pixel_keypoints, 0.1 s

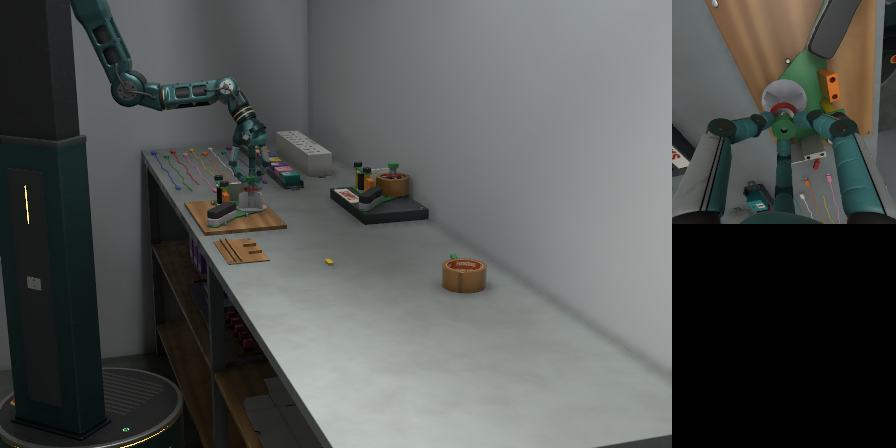R -234 -131 2746, 0 96 28, -86 -14 50, 27, tips 0 -22 153, 19 11 152, -18 11 153. Base. Camera 1526, 0 -96 -27

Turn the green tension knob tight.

R413364500418429500411426500t500504498i496498498m505497497 B500500500
